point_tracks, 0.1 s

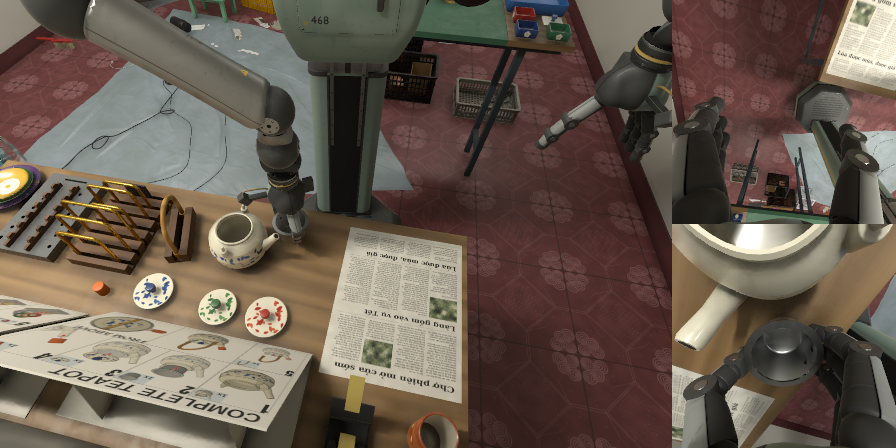R -102 -2 809, 0 57 82, -34 -77 54, 66, tips 0 -44 145, 23 34 146, 0 39 146, -23 31 146. L 435 -140 606, 0 57 82, -100 -4 3, 126, tips 0 76 145, 23 -74 147, 0 -74 147, -23 -74 147. Base. Camera 1506, 0 -57 -82
0: (284.6, 188.0, 0.711)
1: (295.9, 237.0, 0.786)
2: (285.7, 208.1, 0.833)
3: (0.000, -0.044, 0.145)
4: (0.023, 0.034, 0.146)
5: (0.000, 0.039, 0.146)
6: (-0.023, 0.031, 0.146)
10: (637.7, 78.0, 0.507)
11: (545.2, 140.0, 0.608)
12: (631.7, 143.1, 0.604)
13: (0.000, 0.076, 0.145)
14: (0.023, -0.074, 0.147)
15: (0.000, -0.074, 0.147)
16: (-0.023, -0.074, 0.147)
base: (0.000, 0.000, 0.000)

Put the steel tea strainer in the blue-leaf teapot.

0: (284.8, 185.2, 0.708)
1: (295.1, 232.0, 0.787)
2: (286.6, 208.2, 0.825)
3: (0.000, -0.035, 0.144)
4: (0.023, 0.027, 0.145)
5: (0.000, 0.032, 0.146)
6: (-0.023, 0.023, 0.145)
10: (637.5, 78.0, 0.507)
11: (545.1, 140.0, 0.608)
12: (631.7, 143.1, 0.604)
